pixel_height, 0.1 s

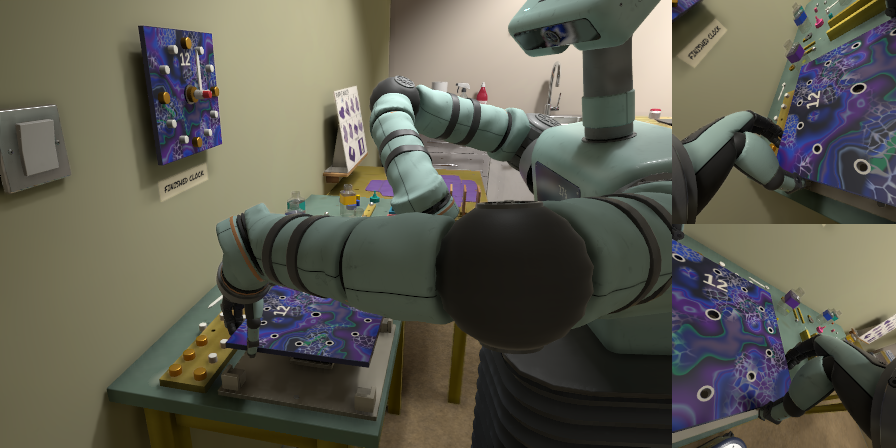R 57 361 661, 1 100 0, -52 0 85, 62, tips 9 1 104, 15 78 105, 4 73 105. L -130 361 546, 0 100 1, 53 0 -85, 51, tips 8 -8 104, 16 -76 105, 3 -68 104. Base. Camera 430, 0 34 94, 100 1 0

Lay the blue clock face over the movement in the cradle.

R370300060500500500485t505504501i502496500m500499500 L247341059500500500486t507494500i502508500m500498500 B500500500
